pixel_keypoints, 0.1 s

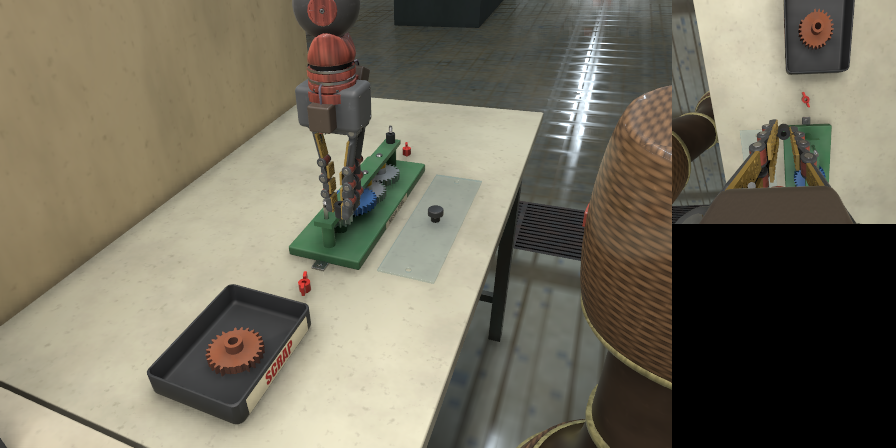R 7 -36 793, 7 83 55, -90 -18 39, 18. Base. Camera 571, -8 -83 -55

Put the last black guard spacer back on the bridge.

R485323555501432553484428549 B500500500
